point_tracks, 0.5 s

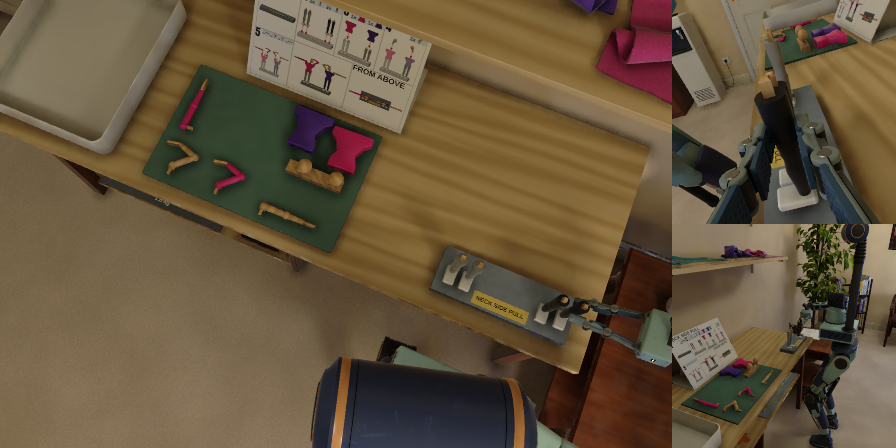R 512 183 1346, -89 -30 35, 40 -88 26, 22. Base. Camera 1481, 0 -27 -96
0: (641.6, 331.3, 1.304)
1: (577.8, 320.1, 1.340)
2: (583.8, 301.6, 1.351)
base: (0.000, 0.000, 0.000)

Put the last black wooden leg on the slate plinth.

0: (640.0, 331.5, 1.310)
1: (578.1, 315.7, 1.350)
2: (581.0, 306.9, 1.355)
